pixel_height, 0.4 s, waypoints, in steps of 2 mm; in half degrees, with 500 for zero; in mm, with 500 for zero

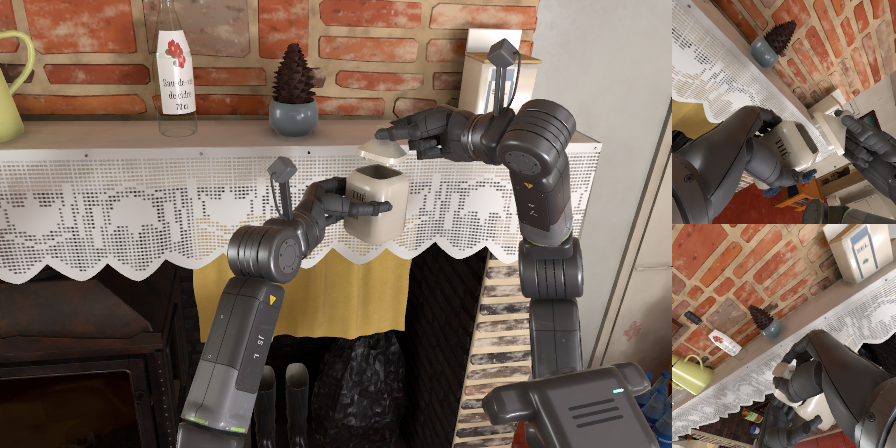R 80 214 748, -93 27 24, 25 2 97, 4, tips 16 33 123, 16 60 124, 7 44 63, -10 43 56, -22 41 51. L 62 314 744, 92 3 40, 40 -1 -92, 72, tips 15 -5 125, 21 -92 126, 4 -92 126, -12 -92 122, -27 -88 110. Camera 1968, 2 44 90, 100 -4 0

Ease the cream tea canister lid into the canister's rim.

R385132876500504499496t505532485i506468484m500500500r500500500l501499501 L369195827500500500486t501462494i500525499m500514499r501506500l500500500
